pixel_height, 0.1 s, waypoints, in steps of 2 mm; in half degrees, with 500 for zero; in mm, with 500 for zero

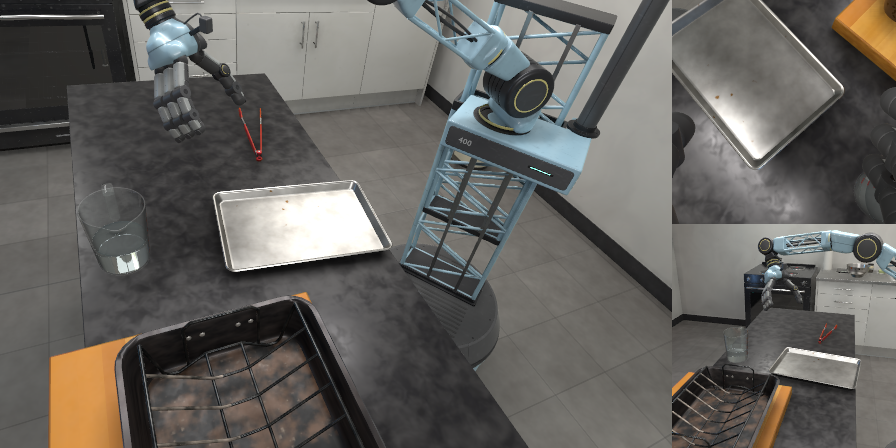R -185 469 825, 53 81 -26, -43 0 -90, 140, tips 0 -83 176, 30 81 178, 0 81 178, -30 81 178. Camera 1659, 9 67 74, 99 -13 0

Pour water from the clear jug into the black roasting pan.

R202114588495516492500t500500500i500500500m500500500r500500500
